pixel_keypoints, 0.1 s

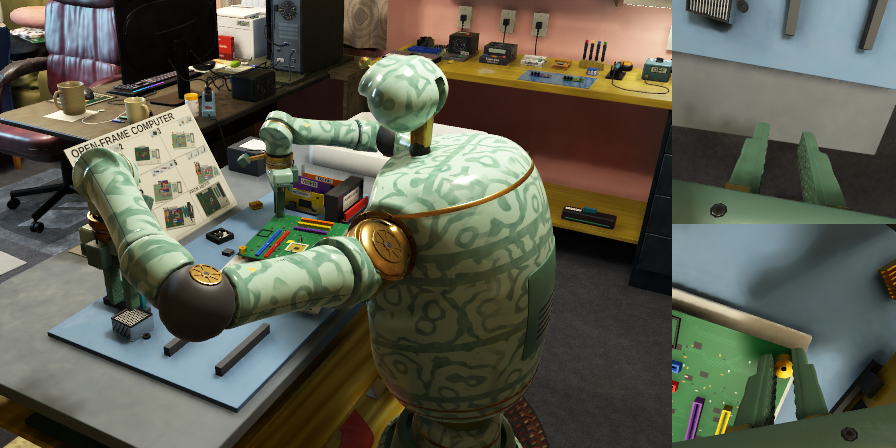R -141 -33 1721, -3 90 44, -25 -43 87, 15. L -336 118 1098, -1 90 44, 85 24 -47, 26. Base. Camera 1595, 2 -90 -44

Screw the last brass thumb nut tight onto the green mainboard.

R443411500444484497441473502 L279509500 B500500500
